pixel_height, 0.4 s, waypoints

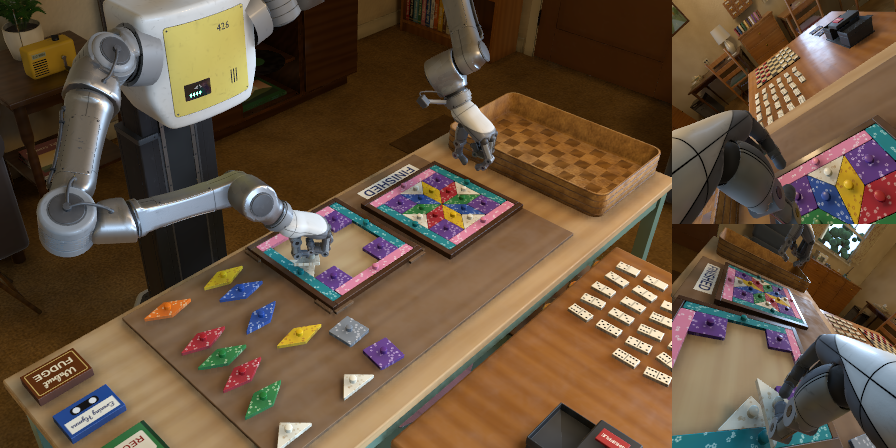R -55 1025 1255, 3 99 12, 97 -6 25, 0, tips 18 40 122, 19 62 124, 7 48 73, -11 45 66. L 316 950 1495, 0 100 0, -76 0 65, 11, tips 17 -32 122, 18 -70 124, 7 -47 80, -11 -44 71. Base. Camera 1092, 0 60 80, 100 0 0

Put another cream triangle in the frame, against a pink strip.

R309226067503500500500t500503499i500497498m500500500r500500500 L470165142500500500501t500500500i500500500m500500500r500500500 B500500500
